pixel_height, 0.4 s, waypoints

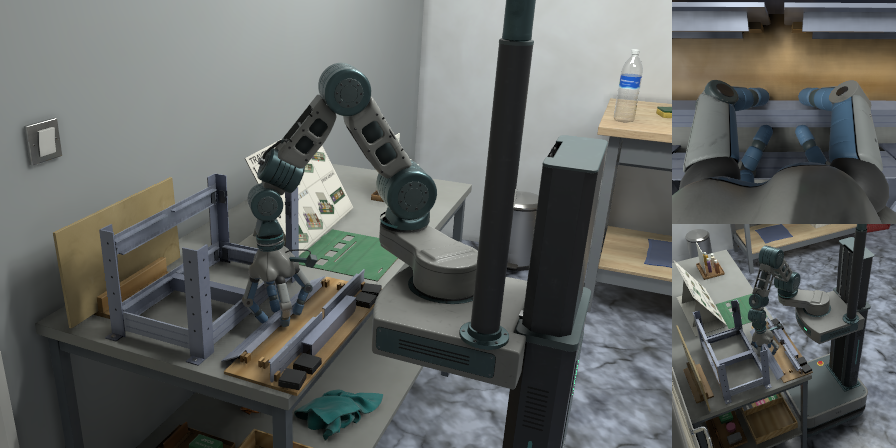R -115 767 1358, 11 99 -5, -93 8 -35, 58, tips 0 -39 156, 39 0 156, 0 38 156, -37 0 156. Base. Camera 791, 1 38 93, 100 -1 0

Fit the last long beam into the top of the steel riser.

R279309031500500500485t500514496i476500492m500479493r520500493 B500500500
